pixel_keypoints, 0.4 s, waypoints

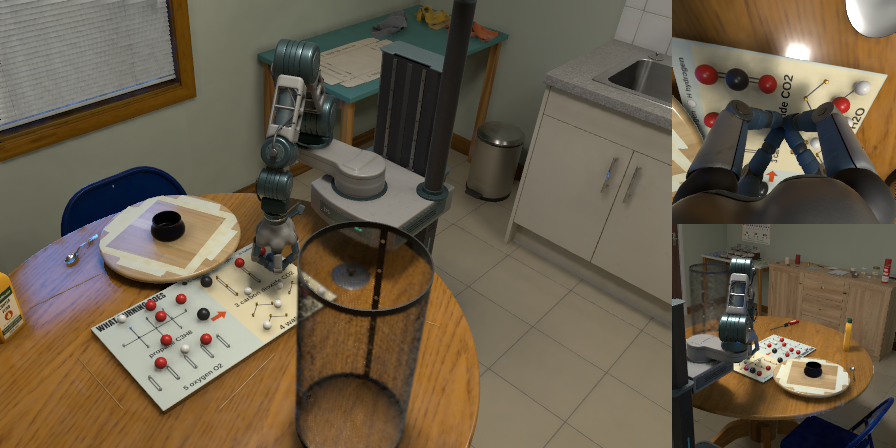R -156 113 1602, -5 79 61, 15 61 -78, 8, tips 0 -15 152, 10 0 151, 0 12 151, -10 0 150. Base. Camera 1135, 5 -80 -60

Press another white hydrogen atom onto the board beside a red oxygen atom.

R441519490440565496442583485t500491505i515500507m500513507r486500507 B500500500
